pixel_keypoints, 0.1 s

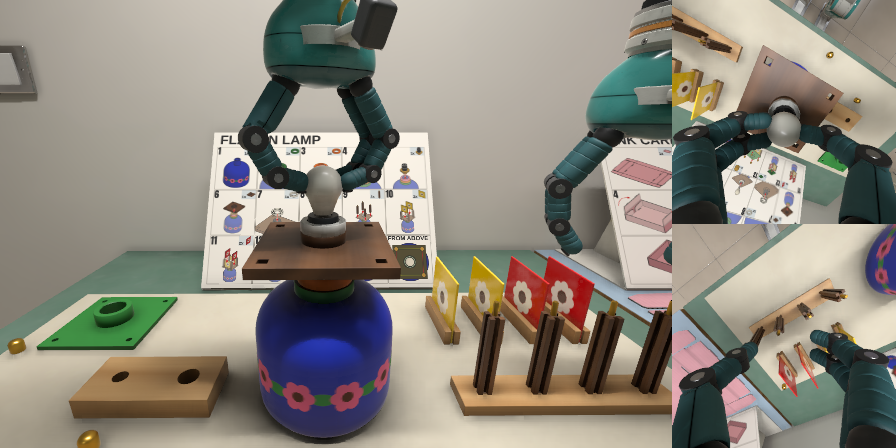R 249 15 281, 0 95 30, -89 -14 44, 58, tips 0 -38 146, 12 36 147, -12 37 146. L -12 -29 287, 0 96 29, -90 13 -42, 24, tips 0 22 129, 12 -20 130, -12 -19 131. Base. Head 0 17. Camera 281, 0 -96 -30

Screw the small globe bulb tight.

R826302499846536496727512503t500500500i500500500m500500500 L485221495467452490505445500t500501500i500500500m500500500 B500500500
